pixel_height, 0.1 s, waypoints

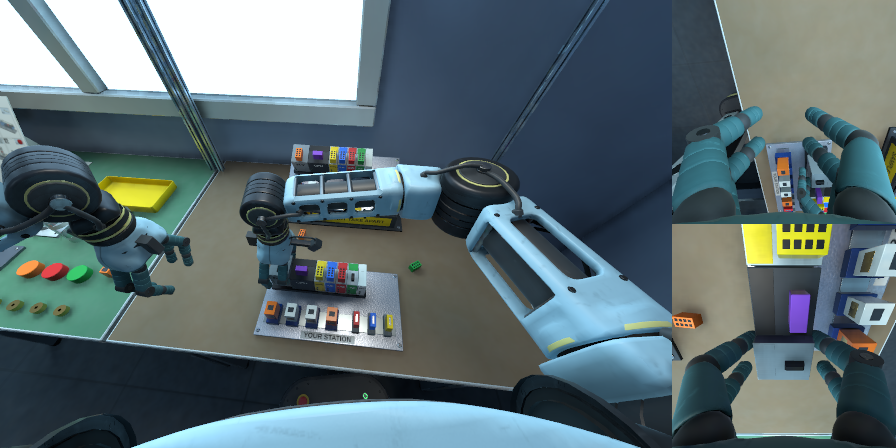R -126 471 247, -8 100 1, -9 0 -100, 47, tips 19 -32 131, 19 32 131, -19 45 132, -19 -44 131. L -316 391 192, 0 100 0, 19 0 98, 42, tips 18 29 131, 19 -29 131, -19 -29 131, -19 29 131. Base. Camera 551, 0 78 62, 100 0 0

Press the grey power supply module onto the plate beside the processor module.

R282269064500500499486t500525494i500460482m500500500r500500500 L168272160500500500501t500500500i500500500m500501500r500500500 B500500500
